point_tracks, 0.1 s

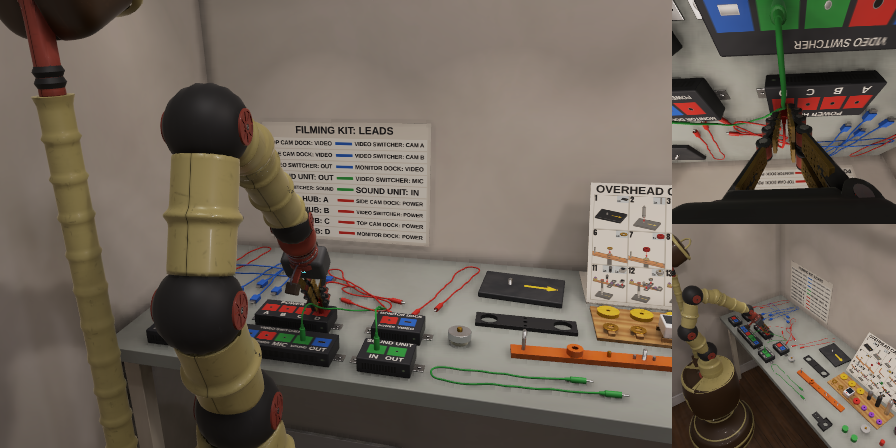R -37 174 1325, 18 63 75, -96 -6 28, 11. Base. Camera 1489, -4 -94 -33
0: (307.9, 268.7, 1.235)
1: (325.4, 299.3, 1.321)
2: (312.7, 298.0, 1.329)
base: (0.000, 0.000, 0.000)

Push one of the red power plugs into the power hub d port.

0: (308.2, 268.1, 1.235)
1: (328.6, 299.8, 1.318)
2: (309.6, 297.8, 1.331)
